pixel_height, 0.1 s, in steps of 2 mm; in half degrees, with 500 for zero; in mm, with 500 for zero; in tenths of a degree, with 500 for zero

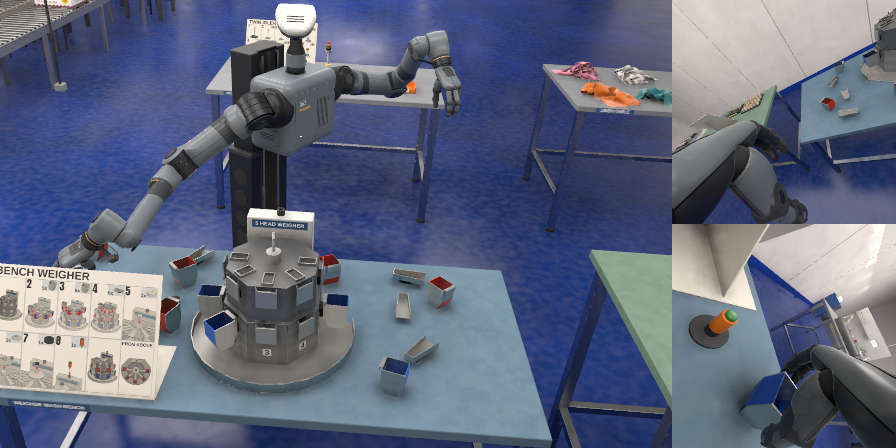R -703 1078 1464, -16 93 33, -90 0 -43, 69, tips 17 4 124, 27 89 125, 6 89 124, -13 40 66. L 400 711 2016, 1 100 1, -44 0 90, 69, tips 17 -4 124, 27 -89 125, 6 -89 125, -13 -40 67. Base. Camera 1865, 2 51 86, 100 -5 0

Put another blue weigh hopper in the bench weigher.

R075276393500501500499t500500500i500500500m500501500r500500499 L442107577500500500501t500500500i500500500m500500500r500500500
